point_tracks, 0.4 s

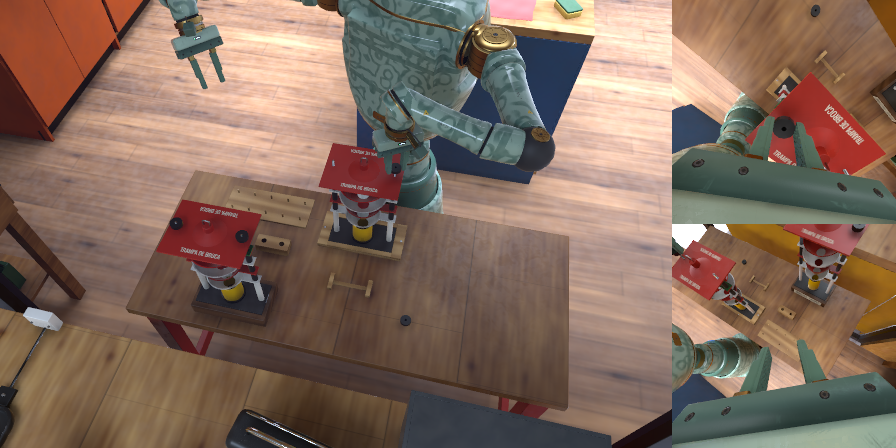R -309 -358 1352, 29 85 43, -86 43 -27, 36. L 147 -142 1331, 3 57 82, -96 25 -13, 28. Base. Camera 1365, -3 -57 -82
0: (192.1, 31.3, 1.300)
1: (221.9, 75.7, 1.360)
2: (201.0, 83.7, 1.345)
10: (397.7, 131.1, 1.232)
11: (385.5, 167.8, 1.328)
12: (403.9, 163.2, 1.334)
base: (0.000, 0.000, 0.000)

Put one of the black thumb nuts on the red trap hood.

0: (192.2, 31.3, 1.300)
1: (222.0, 75.6, 1.359)
2: (201.1, 83.7, 1.344)
10: (397.7, 132.5, 1.237)
11: (387.3, 168.5, 1.334)
12: (402.1, 164.8, 1.339)
